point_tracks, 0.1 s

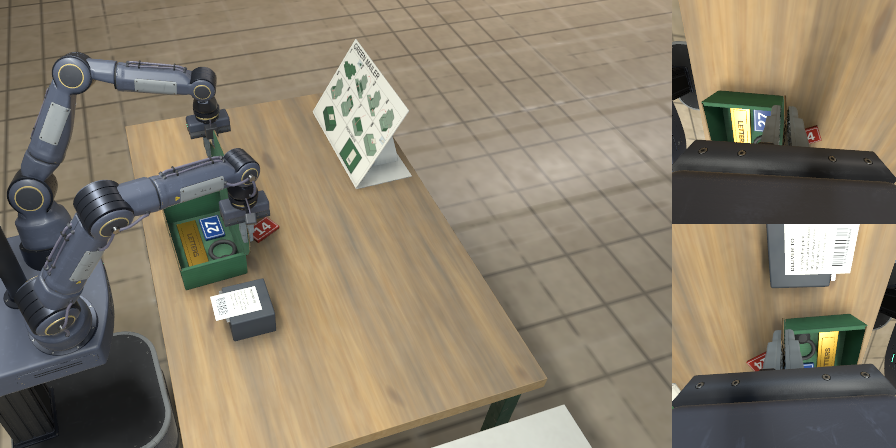R -219 30 1582, -3 70 72, -93 25 -28, 3. L -351 -205 1807, -3 70 72, 93 -24 28, 9. Base. Camera 1350, 3 -70 -72
0: (242.9, 200.1, 1.497)
1: (250.8, 234.0, 1.586)
2: (241.9, 236.3, 1.579)
10: (206.4, 115.7, 1.721)
11: (216.0, 149.3, 1.811)
12: (206.0, 151.5, 1.803)
base: (0.000, 0.000, 0.000)

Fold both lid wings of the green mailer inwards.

0: (242.7, 200.2, 1.496)
1: (250.2, 234.2, 1.585)
2: (242.4, 236.2, 1.580)
10: (206.2, 115.7, 1.721)
11: (214.4, 149.7, 1.810)
12: (207.4, 151.2, 1.805)
